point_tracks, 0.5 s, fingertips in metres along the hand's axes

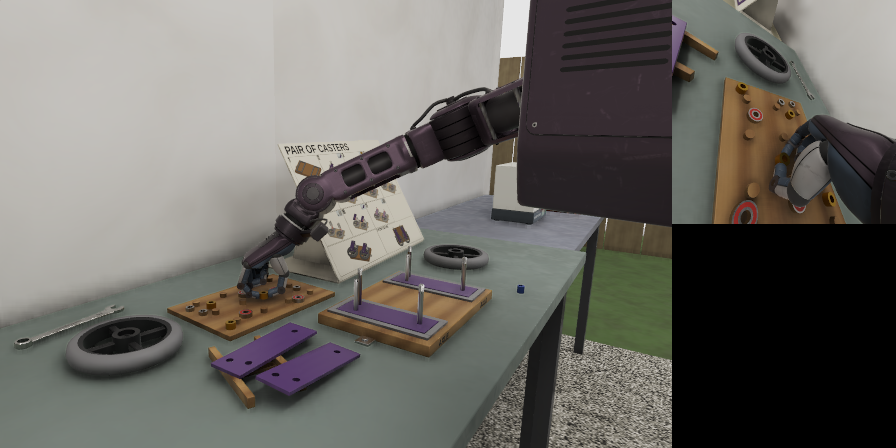R -126 129 806, 0 98 21, -98 3 -19, 4, tips 14 26 90, 15 50 91, 5 37 55, -8 34 50, -18 33 45. Base. Camera 307, 1 -98 -21
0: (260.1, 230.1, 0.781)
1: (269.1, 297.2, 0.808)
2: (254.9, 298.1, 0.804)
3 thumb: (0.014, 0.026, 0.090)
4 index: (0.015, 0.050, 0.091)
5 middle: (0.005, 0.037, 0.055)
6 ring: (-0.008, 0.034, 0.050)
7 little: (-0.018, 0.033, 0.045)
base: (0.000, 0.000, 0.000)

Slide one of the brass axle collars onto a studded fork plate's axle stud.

0: (283.8, 196.3, 0.765)
1: (290.8, 266.0, 0.792)
2: (279.0, 266.5, 0.788)
3 thumb: (0.015, 0.030, 0.088)
4 index: (0.016, 0.046, 0.089)
5 middle: (0.005, 0.038, 0.054)
6 ring: (-0.008, 0.035, 0.048)
7 little: (-0.018, 0.035, 0.044)
